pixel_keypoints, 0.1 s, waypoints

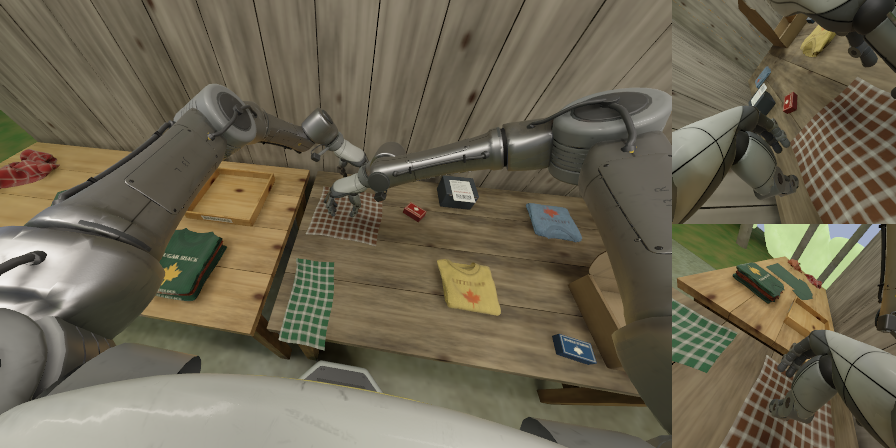R 22 -38 725, 0 62 78, -97 -18 14, 43, tips 14 21 134, 25 80 136, 7 80 136, -11 81 131. L 63 -177 835, 6 42 91, -97 -17 14, 43, tips 14 -21 134, 25 -81 135, 7 -81 135, -11 -81 132. Base. Head 9 52. Camera 673, 0 -62 -79

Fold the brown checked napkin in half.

R507450535513492532498488530t500500500i500499500m500500500r500500500 L515405531t500500500m500501500r500501500 B500501500 E498500
